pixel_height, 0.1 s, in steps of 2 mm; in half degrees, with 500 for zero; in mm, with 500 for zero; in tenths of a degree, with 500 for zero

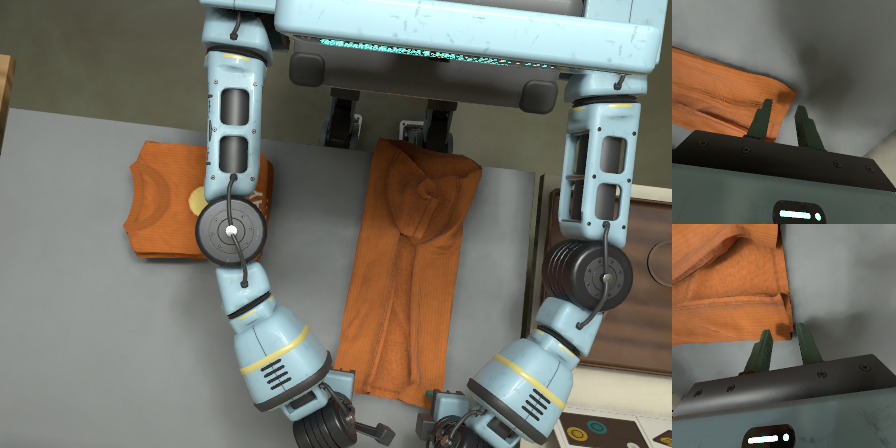R 16 1157 -152, 13 98 16, -12 17 -98, 34. L 167 1154 -184, -10 98 18, -13 17 -98, 33. Base. Camera 2002, 0 99 11, 100 0 0

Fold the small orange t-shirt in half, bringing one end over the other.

R342386415498500500500 L429405416498500500500 B500500500
